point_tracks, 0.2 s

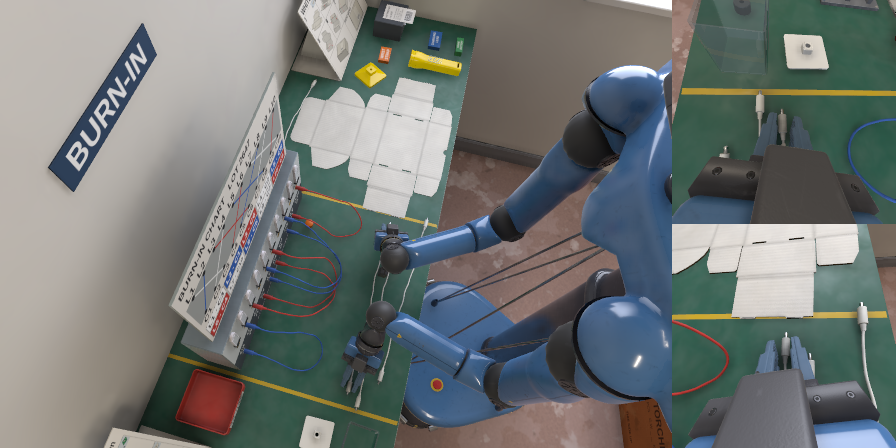R 162 17 1398, 4 -34 94, 100 8 -1, 21. L 38 422 1203, -33 87 36, -90 -41 17, 22. Base. Camera 2066, 2 -43 -90
0: (390.6, 243.2, 1.286)
1: (381.0, 227.9, 1.399)
2: (394.4, 229.0, 1.398)
10: (365.3, 347.4, 1.159)
11: (342.2, 378.6, 1.207)
12: (356.4, 386.0, 1.200)
base: (0.000, 0.000, 0.000)

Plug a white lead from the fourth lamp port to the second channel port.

0: (390.5, 243.3, 1.286)
1: (384.3, 228.2, 1.399)
2: (390.9, 228.7, 1.399)
10: (365.3, 347.4, 1.160)
11: (345.8, 380.5, 1.205)
12: (352.6, 384.1, 1.202)
